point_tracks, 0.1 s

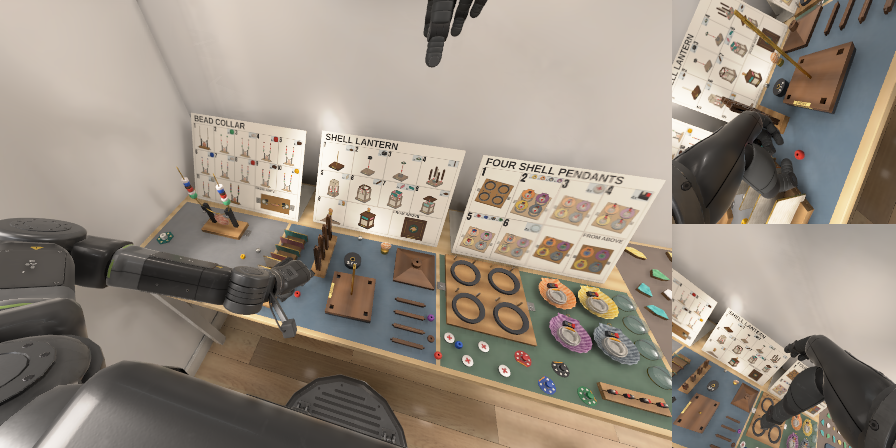R 114 -215 285, 0 65 76, 25 -74 63, 96, tips 15 -12 123, 21 106 124, 4 106 125, -13 107 122, -28 104 102. L -108 173 655, -16 50 85, -73 52 -45, 13, tips 17 -27 106, 17 -67 108, 6 -44 74, -10 -41 66, -22 -39 60. Base. Head 15 49. Camera 656, 0 -65 -76
0: (479.6, -149.6, 0.194)
1: (433.6, 52.1, 0.248)
2: (433.8, 25.6, 0.321)
3: (0.015, -0.012, 0.123)
4: (0.021, 0.106, 0.124)
5: (0.004, 0.106, 0.125)
6: (-0.013, 0.107, 0.122)
7: (-0.028, 0.104, 0.102)
10: (295.8, 272.9, 0.553)
11: (289.6, 291.8, 0.648)
12: (299.4, 283.9, 0.662)
13: (0.017, -0.027, 0.106)
14: (0.017, -0.067, 0.108)
15: (0.006, -0.044, 0.074)
16: (-0.010, -0.041, 0.066)
17: (-0.022, -0.039, 0.060)
base: (0.000, 0.000, 0.000)
head: (0.258, 0.856)

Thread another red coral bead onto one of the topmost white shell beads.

10: (295.9, 276.4, 0.566)
11: (289.7, 294.1, 0.661)
12: (299.5, 286.5, 0.675)
14: (0.017, -0.066, 0.108)
15: (0.006, -0.044, 0.073)
17: (-0.021, -0.039, 0.059)
head: (0.257, 0.855)
